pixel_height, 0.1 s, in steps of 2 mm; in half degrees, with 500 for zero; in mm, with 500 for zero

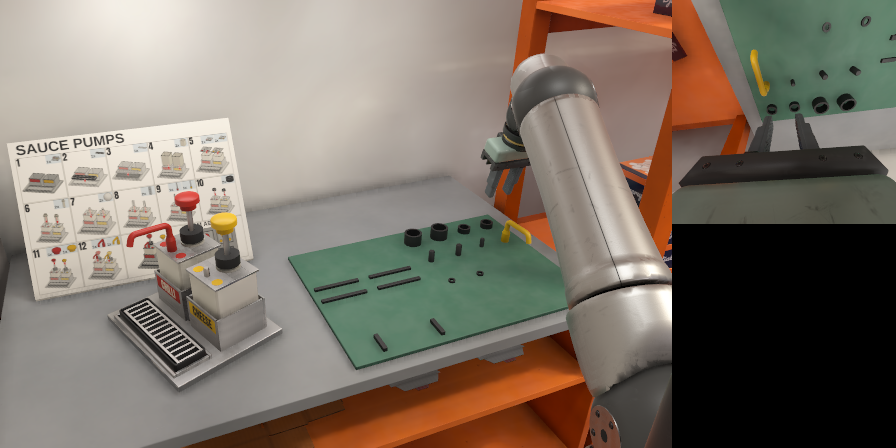R 333 516 1082, -11 96 26, -94 -1 -34, 32. Camera 1458, 0 48 88, 100 1 0

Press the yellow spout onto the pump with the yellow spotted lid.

R508198456501497499500
